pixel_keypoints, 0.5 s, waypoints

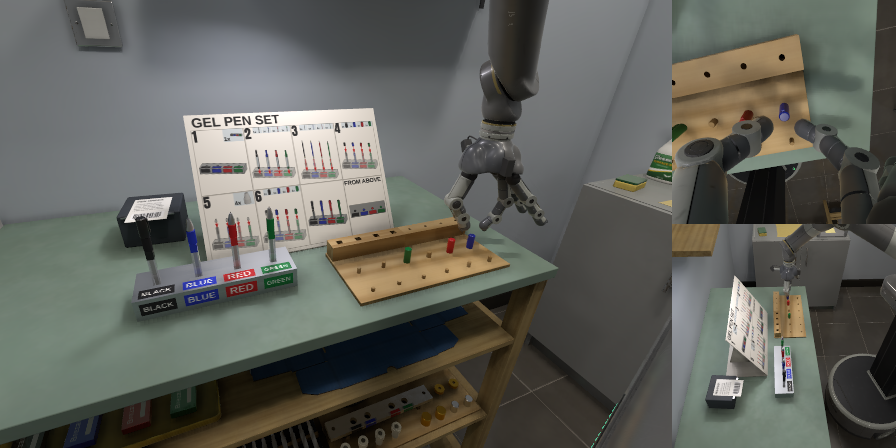R 295 -6 713, -2 89 46, 99 -4 13, 22, tips 0 -24 176, 30 124 157, 0 22 178, -30 124 157. Camera 389, 3 -89 -46

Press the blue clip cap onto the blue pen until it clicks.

R645436522624516522645513522t500500501i500500500m500500500r500499500
